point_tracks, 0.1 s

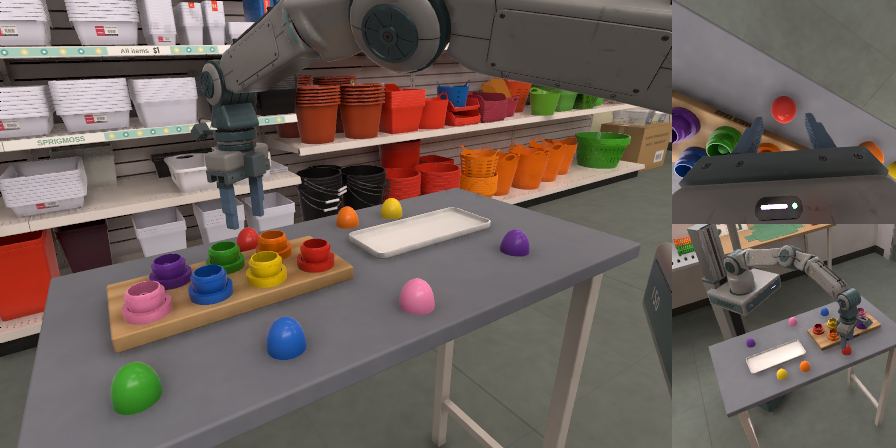R -162 -15 729, 4 93 36, 46 -34 82, 60. Base. Camera 304, -4 -93 -36
0: (236.3, 147.4, 0.686)
1: (229.6, 221.9, 0.697)
2: (258.4, 207.6, 0.762)
base: (0.000, 0.000, 0.000)

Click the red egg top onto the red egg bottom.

0: (238.0, 161.0, 0.694)
1: (231.2, 234.4, 0.705)
2: (259.6, 219.3, 0.771)
